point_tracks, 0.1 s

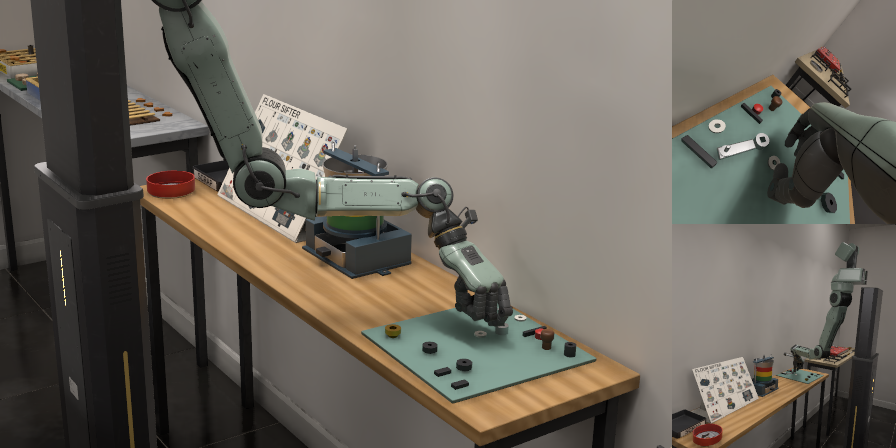R 284 193 2155, 1 94 34, 62 27 -74, 18, tips 22 30 129, 23 83 130, 8 52 90, -14 48 80. Base. Camera 966, 0 -94 -35
0: (482.1, 265.0, 2.114)
1: (472.6, 318.4, 2.169)
2: (486.7, 324.9, 2.141)
3: (0.022, 0.030, 0.129)
4: (0.023, 0.083, 0.130)
5: (0.008, 0.052, 0.090)
6: (-0.014, 0.048, 0.080)
base: (0.000, 0.000, 0.000)

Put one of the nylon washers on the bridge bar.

0: (482.0, 269.8, 2.117)
1: (472.5, 323.0, 2.173)
2: (486.5, 329.6, 2.144)
3: (0.022, 0.030, 0.128)
